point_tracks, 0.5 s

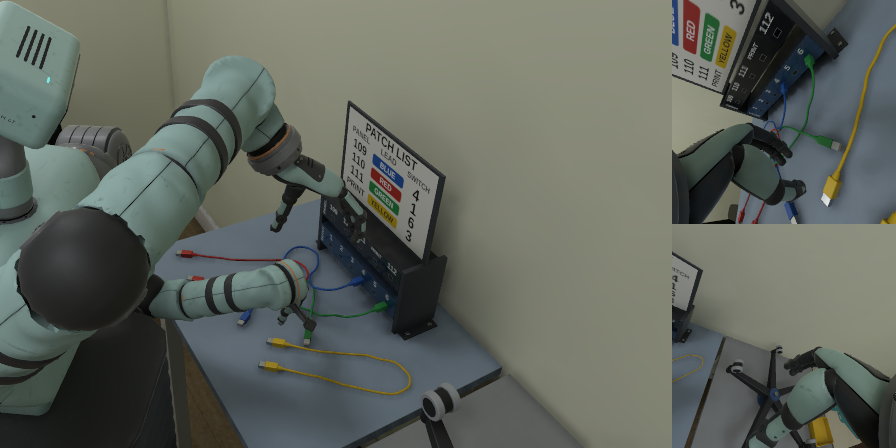R -25 6 838, -8 79 61, 100 9 1, 81, tips 13 -10 103, 18 89 104, 3 90 105. L -98 179 1341, -31 68 66, -42 53 -74, 30, tips 13 -18 105, 20 -61 105, 5 -61 105. Base. Camera 1824, 8 -79 -61
0: (321.6, 145.4, 0.765)
1: (275.1, 224.2, 0.838)
2: (355.1, 231.4, 0.839)
3: (0.013, -0.010, 0.103)
4: (0.018, 0.089, 0.104)
5: (0.003, 0.090, 0.105)
10: (302.9, 274.7, 1.261)
11: (280.2, 320.4, 1.322)
12: (292.0, 304.7, 1.359)
13: (0.013, -0.018, 0.105)
14: (0.020, -0.061, 0.105)
15: (0.005, -0.061, 0.105)
base: (0.000, 0.000, 0.000)

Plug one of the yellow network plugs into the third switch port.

0: (321.9, 145.3, 0.766)
1: (275.4, 224.1, 0.838)
2: (355.3, 231.3, 0.839)
10: (298.7, 286.8, 1.271)
11: (277.1, 335.0, 1.325)
12: (283.0, 317.1, 1.364)
13: (0.013, -0.018, 0.104)
